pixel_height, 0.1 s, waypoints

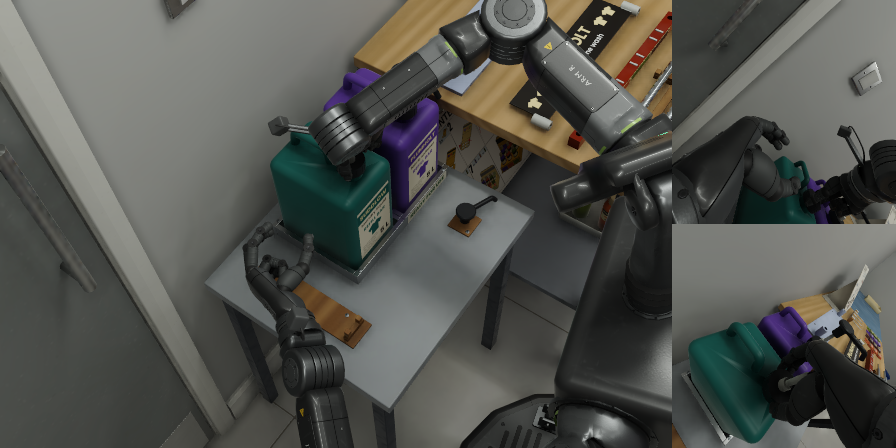R -70 1129 881, -3 100 0, 24 1 97, 43, tips 12 15 124, 23 73 126, 6 72 125, -10 43 56, -22 42 51. L -166 1065 685, 29 0 96, 96 0 -29, 50, tips 15 -14 124, 24 -79 126, 6 -80 126, -10 -40 66, -21 -39 60. Base. Camera 1397, -7 83 55, 100 8 0

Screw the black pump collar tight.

R349160267499563499485t506516498i499493499m500492498r500500500l500500500 L286236330500500500501t500500500i500500500m500500500r500500500l500500500 B500501500
